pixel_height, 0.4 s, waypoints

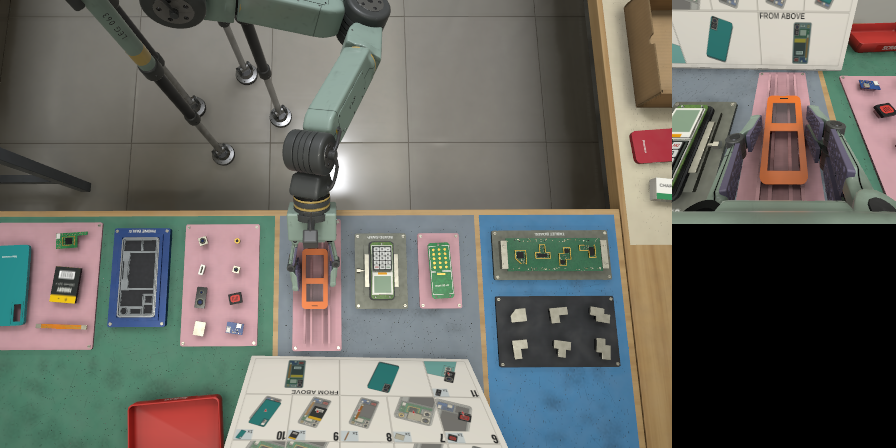R -38 737 4, 0 59 -80, -100 0 0, 56. Base. Camera 775, 0 99 14, 100 0 0

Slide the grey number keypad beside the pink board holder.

R313276049500500500503
